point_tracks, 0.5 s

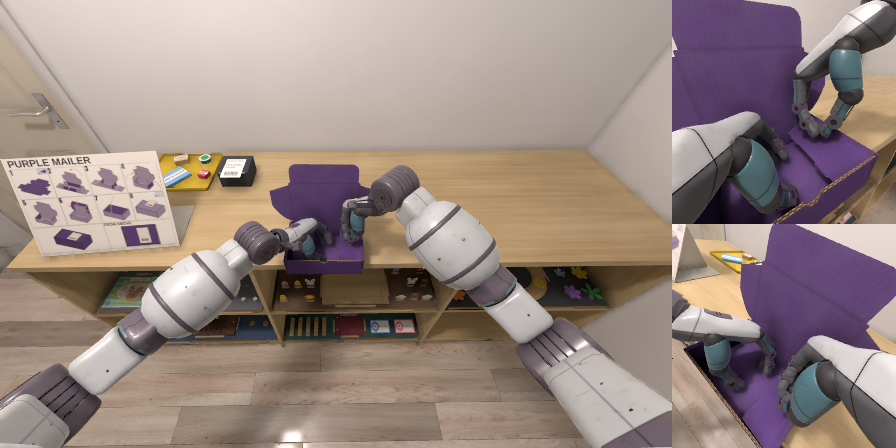R 44 43 804, -12 83 54, -34 -55 76, 1, tips 23 54 147, 29 71 151, 6 81 151. L -37 80 848, 50 59 64, -21 80 -57, 44, tips 22 -26 154, 30 -91 155, 6 -91 154. Base. Head 0 48. Camera 712, 0 -67 -74
0: (356.6, 202.1, 0.739)
1: (351.2, 239.5, 0.796)
2: (348.5, 235.3, 0.812)
3: (0.023, 0.054, 0.147)
4: (0.029, 0.071, 0.151)
5: (0.006, 0.081, 0.151)
10: (300.8, 226.2, 0.771)
11: (320.6, 257.4, 0.830)
12: (325.5, 239.9, 0.866)
13: (0.022, -0.026, 0.154)
14: (0.030, -0.091, 0.155)
15: (0.006, -0.091, 0.154)
base: (0.000, 0.000, 0.000)
head: (0.004, 0.843)

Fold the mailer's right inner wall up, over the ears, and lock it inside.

0: (338.3, 204.8, 0.745)
1: (358.0, 239.6, 0.790)
2: (345.9, 235.2, 0.828)
3: (0.021, 0.033, 0.153)
4: (0.030, 0.084, 0.154)
5: (0.005, 0.086, 0.157)
10: (301.8, 231.1, 0.784)
11: (320.9, 262.1, 0.842)
12: (326.1, 242.8, 0.882)
13: (0.012, -0.020, 0.153)
15: (0.005, -0.091, 0.155)
